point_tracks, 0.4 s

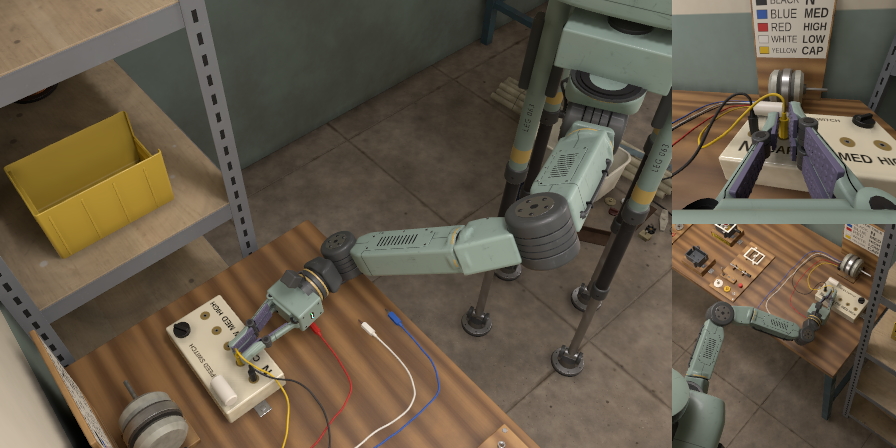R -154 211 1104, -69 63 -36, -72 -52 47, 11. Camera 1042, -4 -64 -77
0: (294.3, 300.5, 1.147)
1: (249.8, 353.7, 1.097)
2: (237.8, 342.5, 1.111)

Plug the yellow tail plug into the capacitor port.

0: (294.1, 300.0, 1.147)
1: (253.2, 356.3, 1.091)
2: (234.4, 339.2, 1.113)
